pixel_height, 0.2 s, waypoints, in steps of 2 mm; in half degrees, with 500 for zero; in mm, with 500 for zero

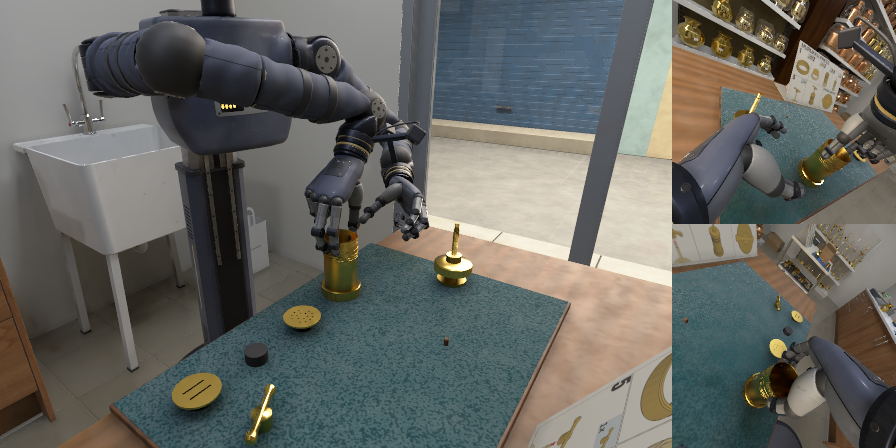R 5 302 653, 0 100 -1, -53 -1 -85, 50, tips 16 13 124, 24 77 125, 6 79 125, -10 43 55, -22 41 51. L 89 314 747, -61 41 -68, -75 0 67, 82, tips 15 2 124, 24 -95 125, 6 -95 125, -10 -40 66, -21 -39 59. Camera 1214, 0 39 92, 100 1 0

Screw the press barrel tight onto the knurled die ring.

R339242454500536500485t500508499i500497499m500496499r500500500l500500500 L384223450500500500501t500501500i500500500m500500500r500500499l500500500
